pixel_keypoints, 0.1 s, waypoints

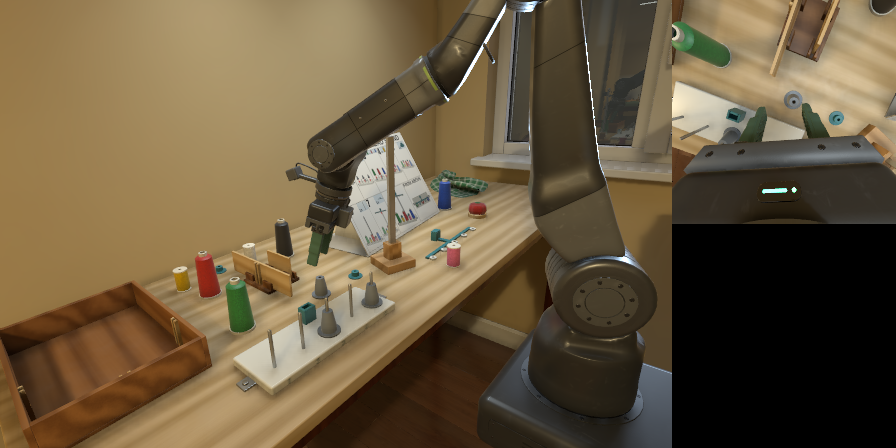R -35 59 789, -22 89 40, 31 -32 89, 51. Base. Camera 419, -7 -94 -33

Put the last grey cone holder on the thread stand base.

R492473526474562527487541525 B500500500
